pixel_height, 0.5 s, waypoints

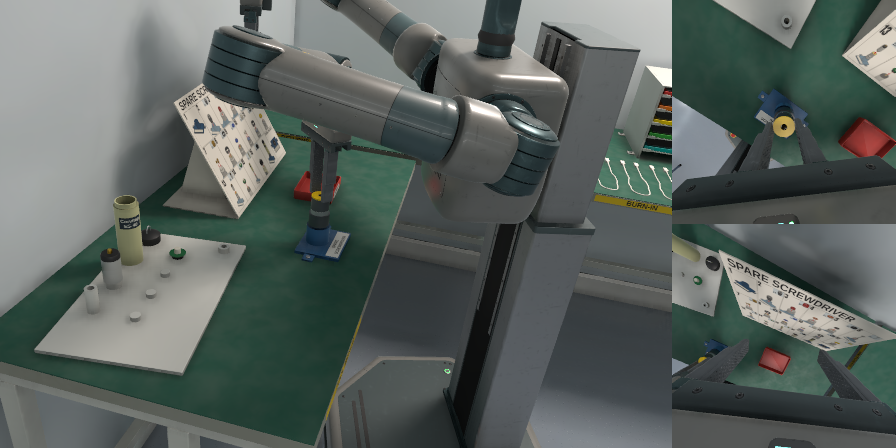R -171 375 1420, 0 100 0, -7 0 100, 128. L 16 570 1150, 0 100 0, -51 0 86, 39. Camera 701, 4 49 87, 100 -8 0

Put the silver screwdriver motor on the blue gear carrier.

R250061326500500500500 L319185145500500500510
